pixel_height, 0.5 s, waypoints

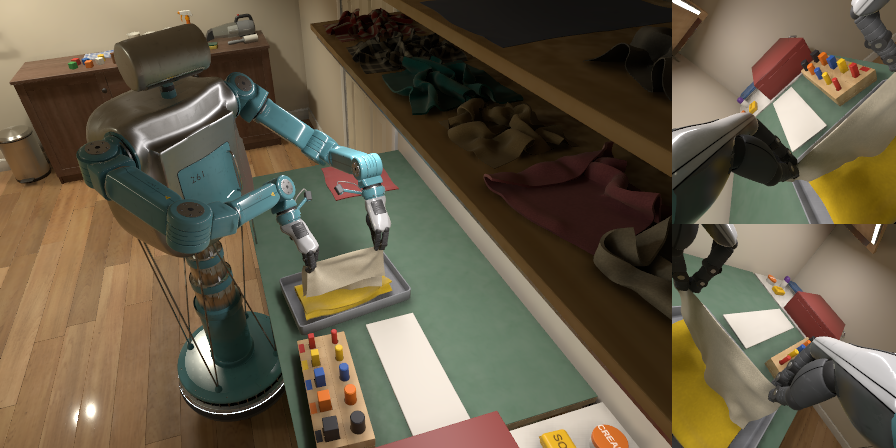R -122 866 960, 0 100 0, 53 0 -85, 0, tips 16 36 125, 22 49 125, 7 48 126. L 66 866 1035, 0 100 0, -34 0 94, 0, tips 15 -36 125, 21 -48 125, 8 -49 127. Base. Camera 1033, -4 60 80, 100 6 0

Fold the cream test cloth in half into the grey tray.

R309256210500500500500t502530487i497481491m498490494 L379235210t503469487i498517492m496512494 B500500500
